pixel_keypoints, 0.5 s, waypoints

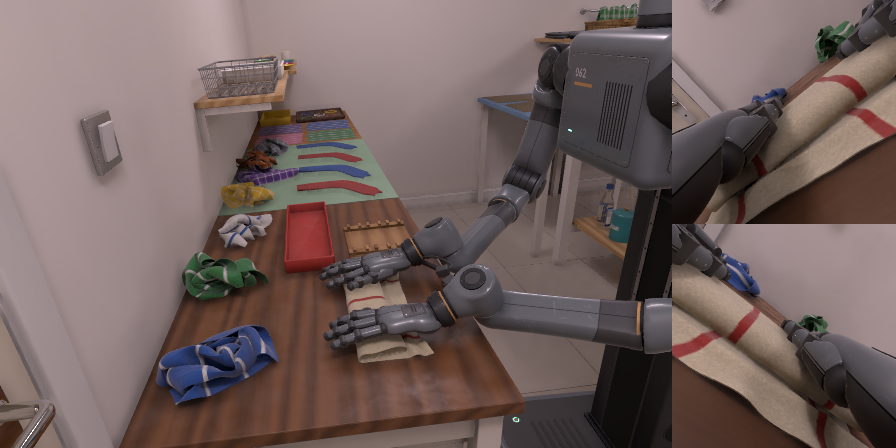R 63 168 981, -36 87 34, -93 -31 -21, 27, tips 60 103 74, 33 140 101, 6 153 101, -22 144 97. L 77 241 815, -36 86 35, 93 30 22, 27, tips 57 -103 74, 33 -142 96, 6 -153 102, -22 -144 97. Base. Camera 1325, -8 -91 -41

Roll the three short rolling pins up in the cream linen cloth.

R558542501546613502527605502t497500500i500502497m500500500r500499501 L579613502561693501542685503t497499500i500500500r500500500
